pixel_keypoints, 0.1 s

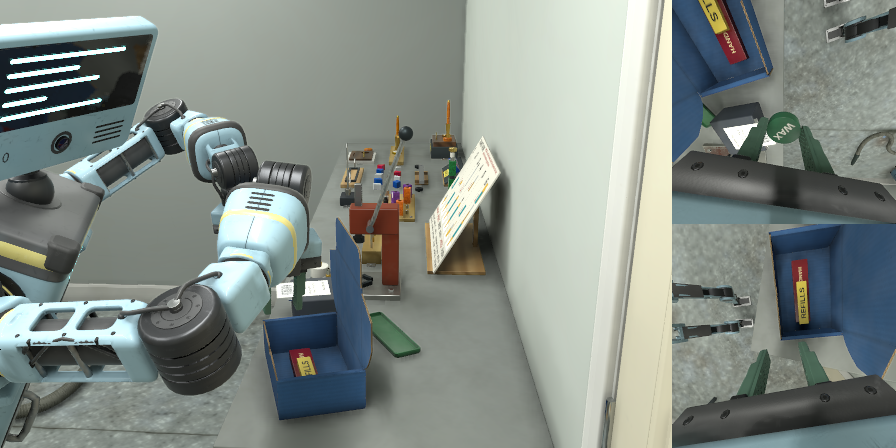R -86 127 1112, -5 88 48, 95 -11 30, 40. L -171 78 1373, 7 87 48, -95 -10 30, 44. Base. Camera 687, -2 -95 -32

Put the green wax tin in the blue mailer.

R449518499 L407479498401556498428560499 B500500500
